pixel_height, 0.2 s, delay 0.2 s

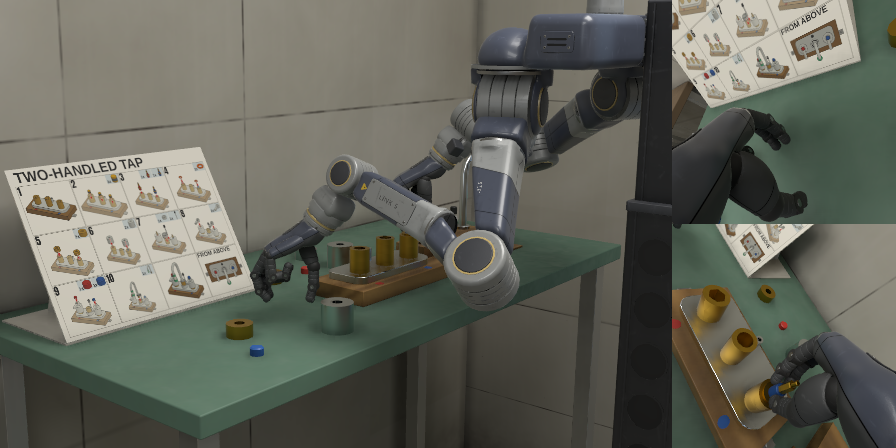R 147 374 1798, -2 100 2, -99 -3 17, 9, tips 15 34 125, 24 58 126, 6 58 126, -10 43 56, -22 42 51. L -81 442 1525, 0 100 0, 98 0 -18, 59, tips 15 -10 124, 24 -83 125, 7 -84 125, -10 -40 66, -22 -39 59. Base. Camera 487, 0 20 98, 100 0 0

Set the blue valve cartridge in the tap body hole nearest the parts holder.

R412205146500500500510t500492500i500509500m500509500r500499502l500499501 L288293046500500500499t500500500i500500500m500500500r500500500l500500500 B500500500
